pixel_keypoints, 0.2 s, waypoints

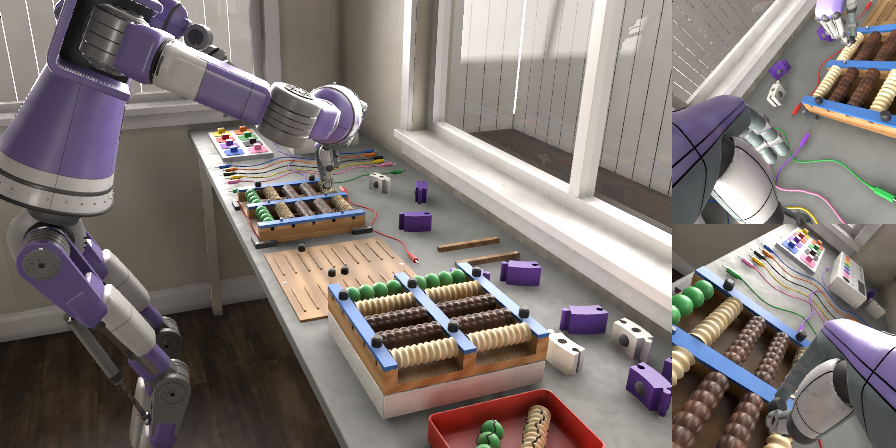R -24 -101 1568, 0 92 39, -32 -37 87, 4, tips 15 33 124, 16 58 126, 7 45 63, -10 43 56. L -262 -301 1774, 1 92 39, -98 -7 19, 61, tips 15 -9 124, 21 -85 125, 4 -85 125, -12 -85 122. Base. Camera 611, -1 -92 -39

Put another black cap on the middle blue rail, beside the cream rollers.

R488365521490437523488435518t502517495i503484494m500500501r500499501 L400266500388332500418334499t500501500i500500500m500499499r500501501 B500501500
